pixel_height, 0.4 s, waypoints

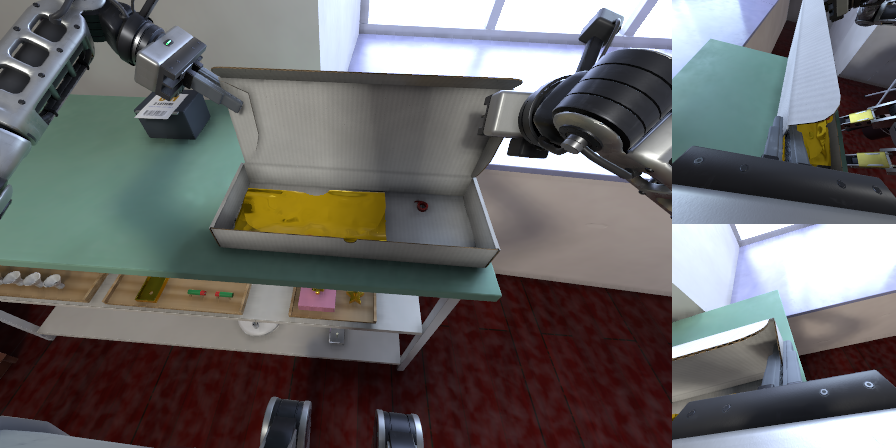R 251 232 385, 14 57 81, 99 0 -17, 1. L -163 223 440, 82 57 -7, -9 0 -100, 6. Base. Camera 404, 0 77 64, 100 0 0

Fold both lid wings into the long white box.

R500124172500499500510 L234100182500499500494 B500500500
